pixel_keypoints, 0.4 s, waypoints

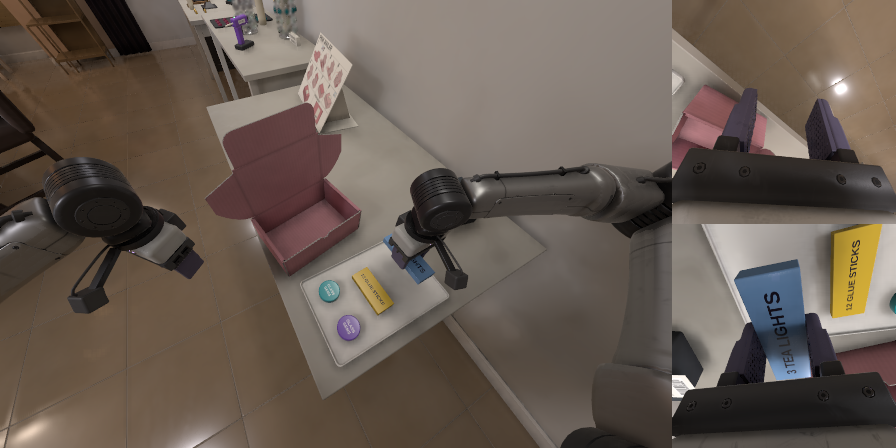R 156 65 481, 0 58 81, -87 40 -29, 40. L -286 68 408, 0 58 82, -93 -29 21, 50. Base. Head -22 55. Camera 533, 0 -58 -82

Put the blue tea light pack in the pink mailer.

R517441558524490546504507547 L293497500 B500500500
